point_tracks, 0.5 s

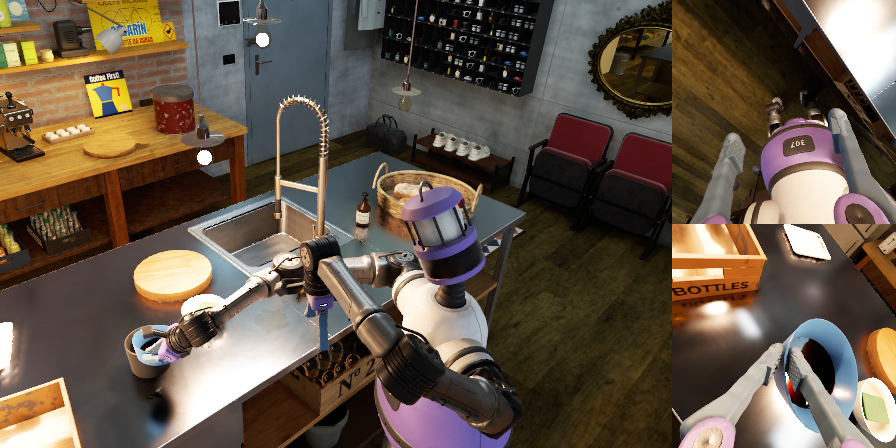R -479 339 1405, -74 43 53, 13 -67 73, 2. L -45 242 1257, -5 86 51, -29 -50 82, 100. Camera 1190, 5 -86 -51
0: (176.8, 339.6, 1.342)
1: (148.1, 357.6, 1.397)
2: (151.3, 350.5, 1.413)
10: (317.5, 286.0, 1.196)
11: (309.2, 311.0, 1.306)
12: (322.6, 345.2, 1.208)

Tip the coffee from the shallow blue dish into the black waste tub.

0: (159.3, 325.3, 1.379)
1: (126.1, 346.0, 1.415)
2: (128.6, 340.0, 1.431)
10: (317.8, 285.9, 1.196)
11: (309.4, 310.9, 1.306)
12: (322.8, 345.1, 1.208)
